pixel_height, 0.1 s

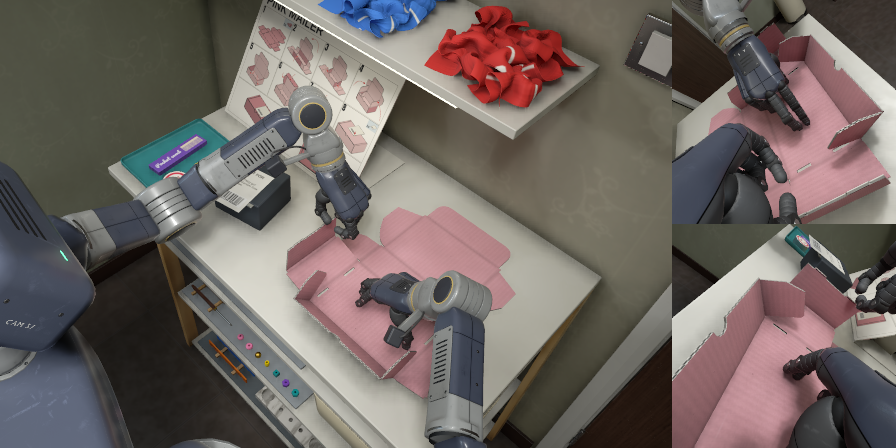R 126 909 555, 0 100 3, -64 -2 77, 96, tips 15 -10 123, 23 106 124, 6 107 125, -10 40 66, -22 39 60. L 32 823 698, -12 98 12, -74 -17 65, 5, tips 18 -31 107, 18 -57 108, 7 -45 64, -10 -42 57, -22 -41 51. Base. Camera 925, 3 76 65, 100 -4 0

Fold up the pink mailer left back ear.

R384326000495501498491t501502500m497491503r500500500l500500500 L345219101492492489524t498516502i498480499m500500505r500501507l500501504 B500500500
